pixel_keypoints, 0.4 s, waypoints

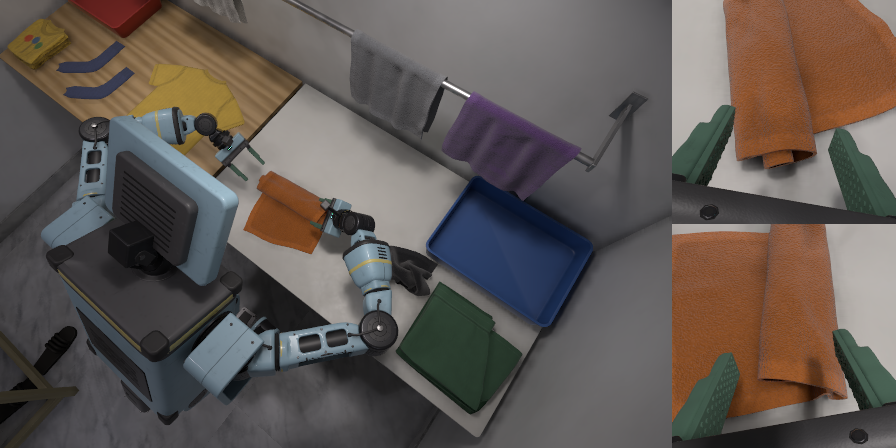R -57 -39 1260, -59 -20 78, 36 -93 3, 71. L -287 -189 1325, 64 65 41, -73 68 7, 71. Base. Camera 1267, -5 -35 -94

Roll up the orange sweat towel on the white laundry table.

R500491529470494516484461524 L398391520414441504433413516 B500500500
